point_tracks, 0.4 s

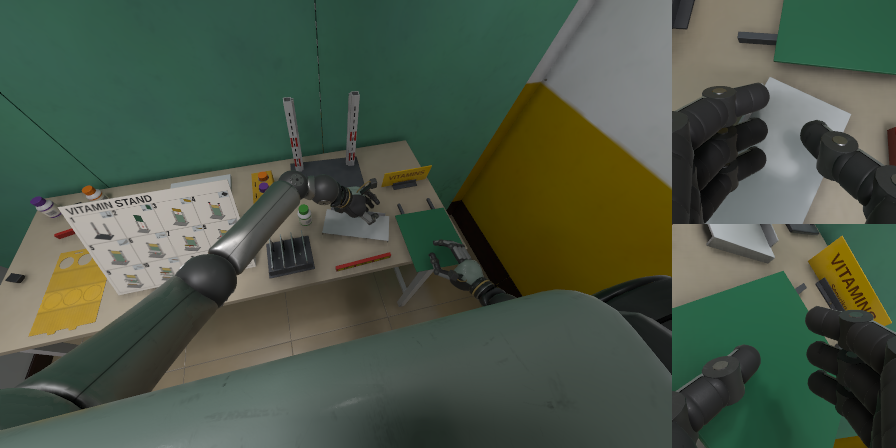R 320 84 795, -44 -55 71, 39 -83 -40, 28, tips 0 -24 145, 23 22 147, 0 22 147, -23 22 147. L 117 -44 815, 64 18 75, 27 86 -44, 20, tips 0 20 145, 23 -18 146, 0 -18 146, -23 -18 146. Base. Camera 785, 0 -54 -84
0: (468.0, 276.6, 0.710)
1: (432.7, 255.8, 0.805)
2: (441.2, 243.7, 0.785)
3: (0.000, -0.024, 0.145)
4: (0.023, 0.022, 0.147)
5: (0.000, 0.022, 0.147)
6: (-0.023, 0.022, 0.147)
10: (349.2, 200.0, 0.725)
11: (373.6, 214.5, 0.806)
12: (369.4, 204.1, 0.824)
13: (0.000, 0.020, 0.145)
14: (0.023, -0.018, 0.146)
15: (0.000, -0.018, 0.146)
16: (-0.023, -0.018, 0.146)
base: (0.000, 0.000, 0.000)

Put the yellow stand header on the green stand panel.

0: (476.7, 295.8, 0.697)
1: (439.9, 269.9, 0.786)
2: (447.5, 259.1, 0.756)
3: (0.000, -0.025, 0.145)
10: (349.3, 200.1, 0.725)
11: (373.6, 214.5, 0.806)
12: (369.5, 204.2, 0.823)
13: (0.000, 0.019, 0.144)
